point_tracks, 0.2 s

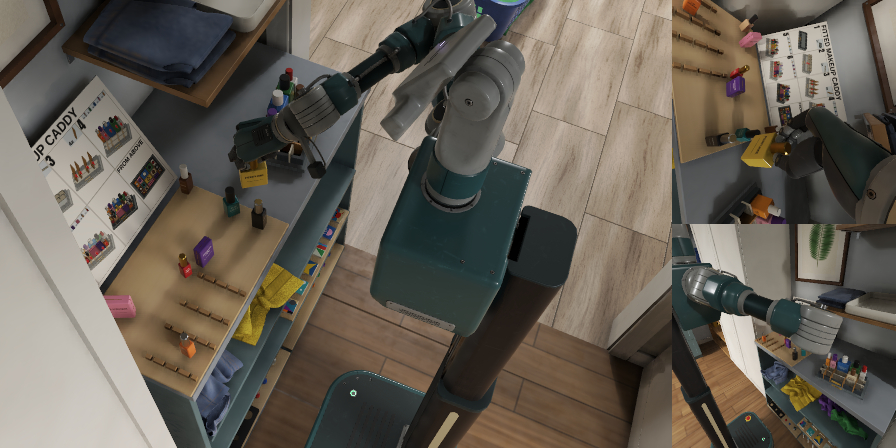R -168 -129 1407, -18 18 97, -95 23 -22, 12, tips 15 33 124, 23 62 125, 6 59 125, -10 42 56, -22 42 51. Base. Camera 1321, 6 -54 -84
0: (256.2, 142.1, 1.291)
1: (259.7, 157.6, 1.410)
2: (244.1, 161.0, 1.403)
3: (0.015, 0.033, 0.124)
4: (0.023, 0.062, 0.125)
5: (0.006, 0.059, 0.125)
6: (-0.010, 0.042, 0.056)
7: (-0.022, 0.042, 0.051)
base: (0.000, 0.000, 0.000)

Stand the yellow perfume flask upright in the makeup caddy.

0: (276.9, 133.7, 1.305)
1: (272.3, 151.6, 1.422)
2: (263.3, 154.7, 1.416)
3: (0.016, 0.054, 0.116)
4: (0.021, 0.050, 0.121)
5: (0.006, 0.049, 0.121)
6: (-0.010, 0.043, 0.056)
